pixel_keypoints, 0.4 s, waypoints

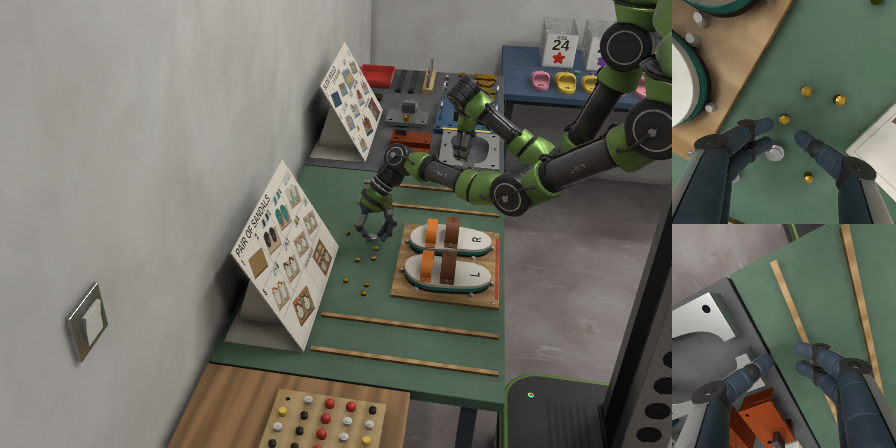R 397 -218 2148, 0 83 55, -50 48 -72, 22, tips 0 -20 145, 12 19 147, -12 20 147. L 108 32 1916, 1 83 55, -95 19 -26, 22, tips 0 20 145, 12 -19 146, -12 -19 147. Base. Camera 1139, 0 -83 -56

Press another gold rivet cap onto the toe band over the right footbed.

R631340500629388502623399498t500500500i500500499m500501500 L539466503529523502546518504t500500500i500499500m500499500 B500500500
